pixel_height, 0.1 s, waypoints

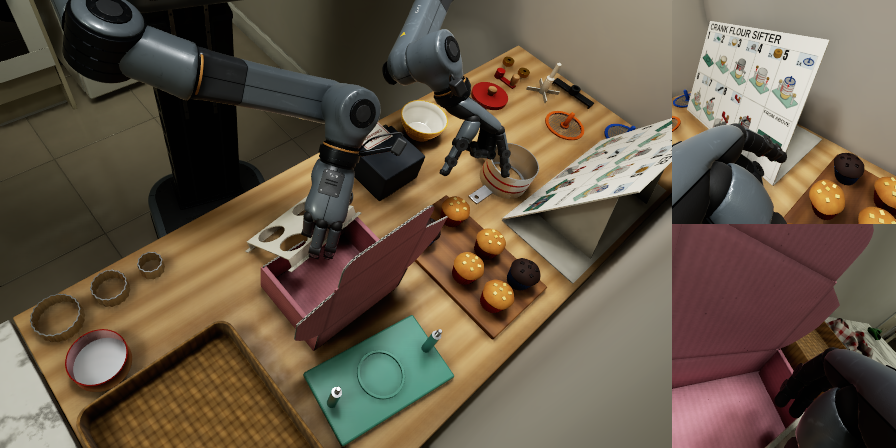R 80 702 449, -1 100 -5, -26 -5 -96, 45, tips 17 16 124, 26 77 125, 6 78 124, -13 40 67. L 349 654 591, 4 82 -57, -98 -7 -17, 71, tips 17 13 122, 29 -105 124, 6 -43 75, -13 -40 67. Base. Camera 819, 11 82 56, 99 -13 0

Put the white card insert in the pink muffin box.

R323225134500500500504t500496500i501504500m500503500r500500500 L474168165500500500501t500500500i500499500m500500500r500499500 B500500500
